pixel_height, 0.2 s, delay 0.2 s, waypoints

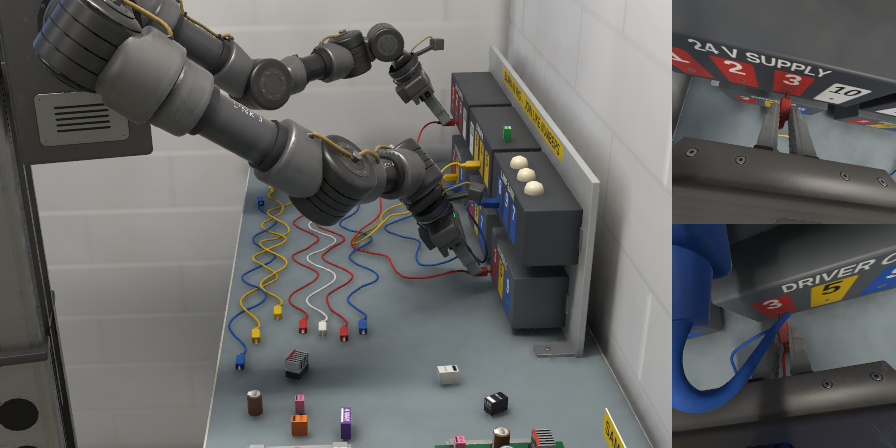R 229 757 1506, 55 83 8, 2 8 -100, 13. L 219 624 1954, 61 80 3, 2 2 -100, 13. Base. Camera 813, -1 41 91, 100 2 0

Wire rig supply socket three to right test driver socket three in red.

R479263057501500501487 L448115190500499501487
